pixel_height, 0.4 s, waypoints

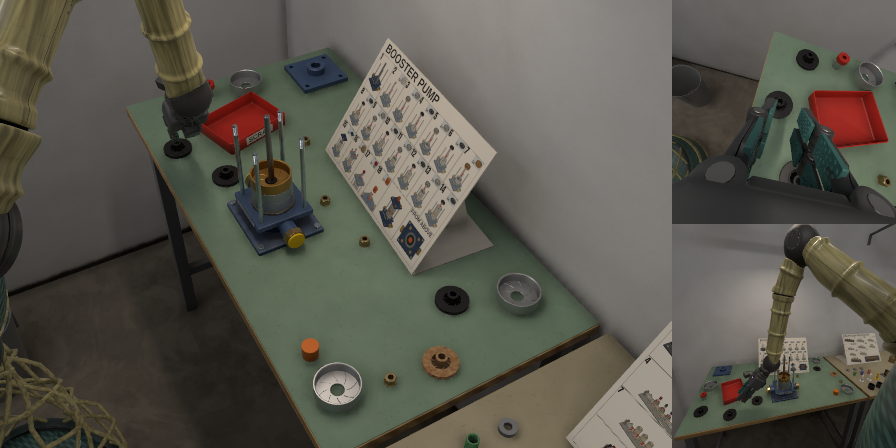R -332 992 1268, -25 77 58, 90 -3 43, 30. Base. Camera 1112, 0 71 70, 100 0 0

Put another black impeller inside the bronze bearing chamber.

R176127078518494513500 B500500500
